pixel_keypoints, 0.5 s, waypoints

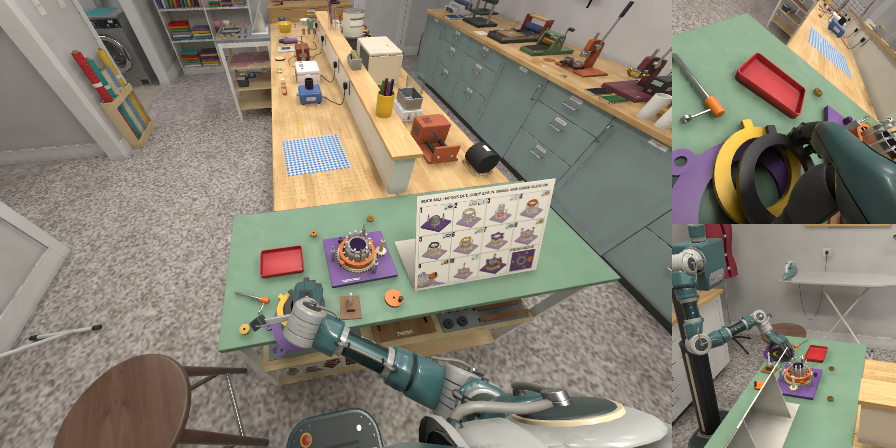R -91 241 719, -1 62 78, -10 -78 62, 96, tips 16 -14 121, 21 111 121, 4 110 124, -13 106 121, -28 103 103. Base. Head -10 50. Camera 731, 0 -64 -77

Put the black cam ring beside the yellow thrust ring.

R464598506468652509467597501t496514502i499490503m501486502r501494502 B500500500 E500500
